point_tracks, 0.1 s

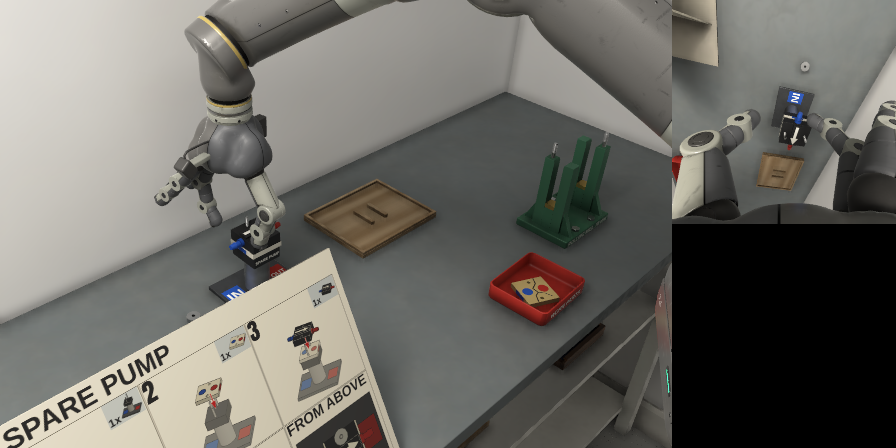R -146 0 1080, -3 82 57, -80 -36 48, 64, tips 0 -45 176, 30 122 159, 0 42 178, -30 123 159. Base. Camera 803, 3 -82 -57
0: (231.2, 151.1, 1.011)
1: (256.7, 233.6, 1.060)
2: (214.4, 212.7, 1.099)
3: (0.000, -0.045, 0.176)
4: (0.030, 0.122, 0.159)
5: (0.000, 0.042, 0.178)
6: (-0.030, 0.123, 0.159)
base: (0.000, 0.000, 0.000)

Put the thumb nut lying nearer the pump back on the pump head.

0: (214.2, 176.8, 1.021)
1: (241.8, 256.4, 1.071)
2: (197.5, 236.9, 1.107)
4: (0.030, 0.124, 0.157)
5: (0.000, 0.043, 0.178)
6: (-0.030, 0.124, 0.158)
